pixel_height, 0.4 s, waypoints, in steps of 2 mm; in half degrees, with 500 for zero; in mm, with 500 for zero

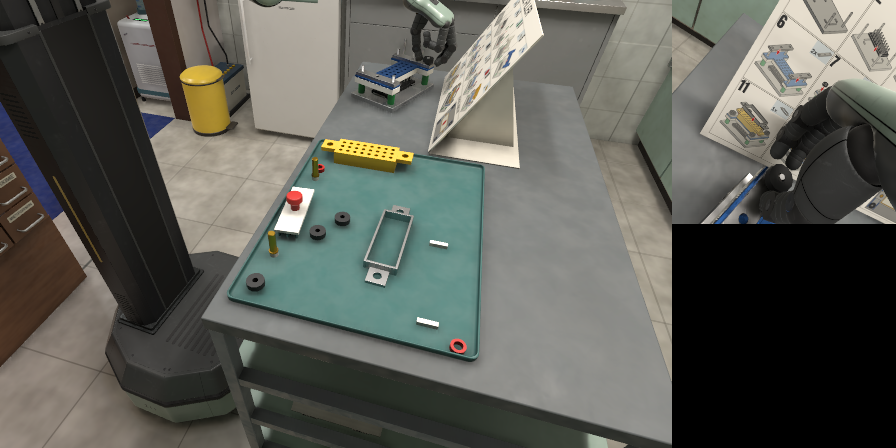R 252 399 1095, 0 100 0, 91 0 -41, 34, tips 19 30 148, 31 82 150, 9 83 150, -13 49 79. Camera 1370, 1 68 74, 100 -1 0

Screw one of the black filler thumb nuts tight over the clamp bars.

R428056485500441501501t500500501i500500500m500500500r500500499
